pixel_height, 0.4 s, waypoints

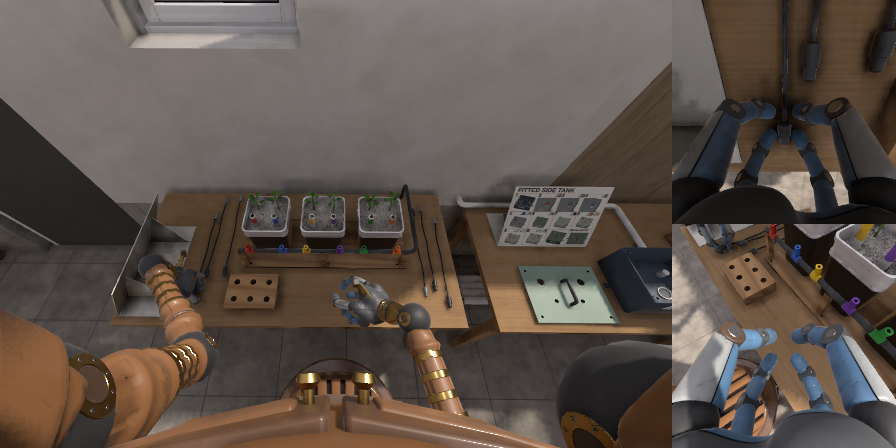R 26 914 300, -61 67 43, 79 53 30, 37, tips 0 -28 179, 28 0 179, 0 28 179, -28 0 179. L -585 1110 381, 0 100 4, 71 -3 70, 40, tips 0 30 179, 30 0 179, 0 -29 178, -29 0 178. Base. Head 0 57. Camera 1116, 0 84 54, 100 0 0

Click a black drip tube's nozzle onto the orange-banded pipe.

R343295202500500500501t500500499i501500500m500501500r499500500 L192292002501501500499t500497500i497500500m500501501r501500501 B500500500
